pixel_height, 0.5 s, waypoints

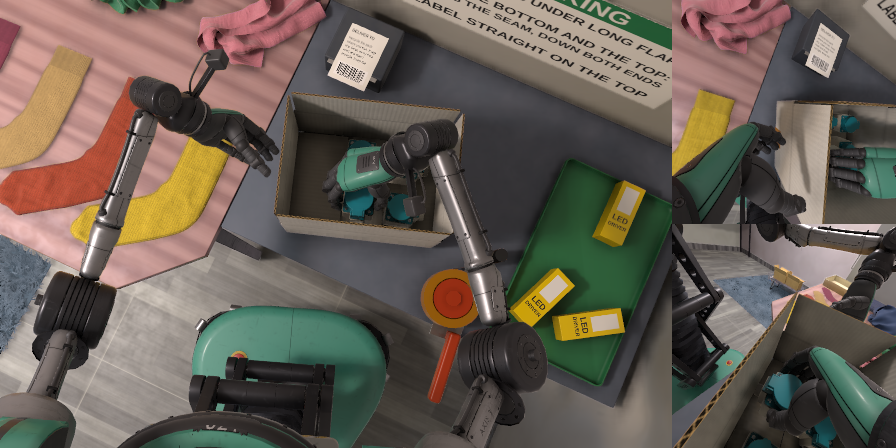R 30 1062 163, 2 95 -32, -100 4 8, 51, tips 15 13 124, 21 79 125, 4 80 125, -12 79 122, -28 90 109. L -125 1024 233, 68 38 -63, -1 -85 -53, 80, tips 15 1 125, 21 -94 125, 4 -94 125, -13 -95 122, -27 -96 107. Base. Camera 1199, -1 99 12, 100 1 0

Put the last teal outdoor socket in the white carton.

R356207073500500500485t500513498i500493500m500497499r500498500l500500500 L266159174500500500501t500500500i500500500m500499500r500500500l500500500 B500500500
